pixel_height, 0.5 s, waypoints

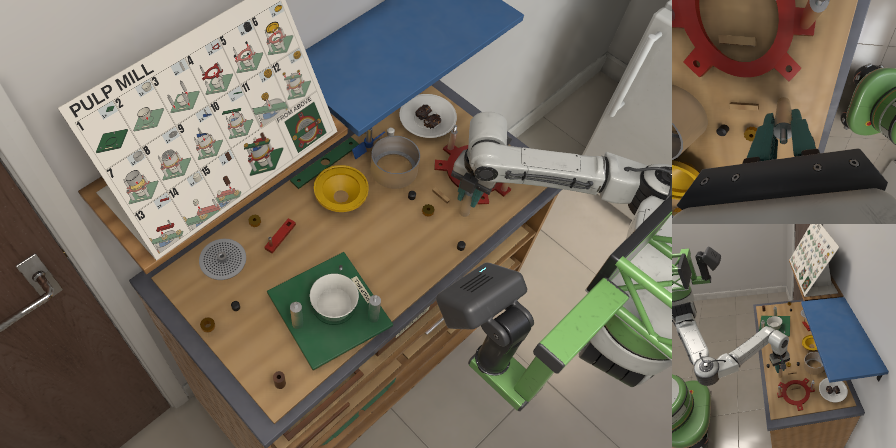R 312 1281 873, 0 100 0, 83 0 -55, 23. Base. Camera 1359, 0 85 53, 100 0 0

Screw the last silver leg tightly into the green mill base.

R424209115500442500477
